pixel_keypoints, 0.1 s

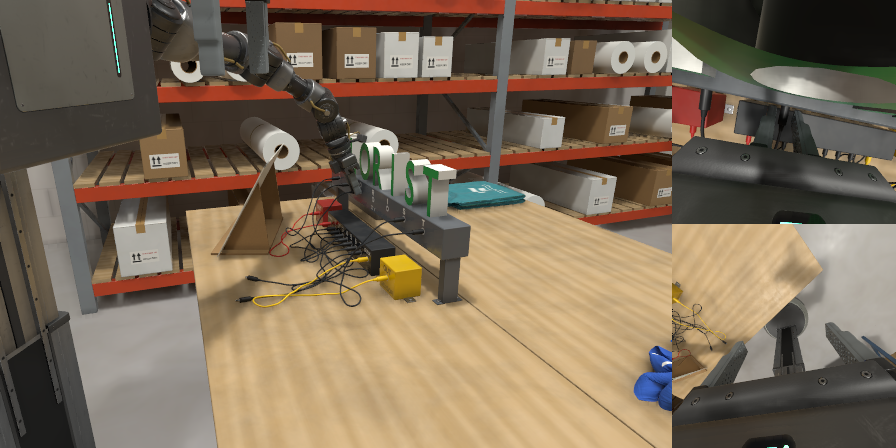R -100 -165 484, 1 95 32, -20 31 -93, 110. L 60 -108 1474, 35 84 41, 32 30 -90, 22. Base. Camera 530, -1 -95 -32

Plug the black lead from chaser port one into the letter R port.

R391100500 L505392499521447499516442499 B500500500
